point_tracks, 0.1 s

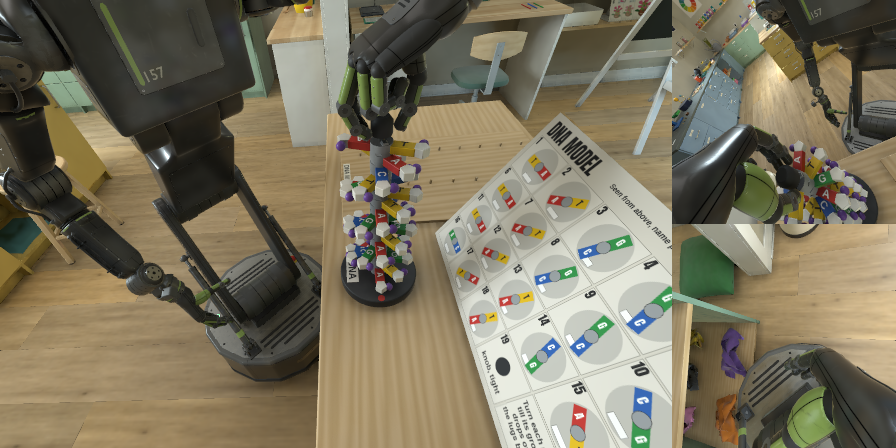R -314 223 887, 73 -9 68, 2 99 11, 96, tips 15 -12 123, 21 106 124, 4 106 125, -13 107 122, -28 104 102. L 57 -123 374, 8 70 71, 98 -17 6, 30, tips 15 -25 124, 23 -70 126, 6 -69 125, -10 -41 65, -21 -39 60. Base. Camera 1307, -8 -70 -71
0: (182.4, 311.9, 0.805)
1: (225.5, 280.6, 0.880)
2: (227.8, 319.3, 0.893)
3: (0.015, -0.012, 0.123)
4: (0.021, 0.106, 0.124)
5: (0.004, 0.106, 0.125)
6: (-0.013, 0.107, 0.122)
7: (-0.028, 0.104, 0.102)
10: (385.5, 3.0, 0.288)
11: (401.6, 118.9, 0.375)
12: (361.6, 125.0, 0.372)
13: (0.015, -0.025, 0.124)
14: (0.023, -0.070, 0.126)
15: (0.006, -0.069, 0.125)
16: (-0.010, -0.041, 0.065)
17: (-0.021, -0.039, 0.060)
base: (0.000, 0.000, 0.000)

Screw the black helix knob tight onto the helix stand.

0: (182.4, 311.8, 0.805)
1: (225.5, 280.5, 0.880)
2: (227.8, 319.3, 0.893)
10: (384.6, 3.1, 0.289)
11: (400.5, 117.6, 0.377)
12: (362.5, 126.9, 0.369)
16: (-0.010, -0.041, 0.066)
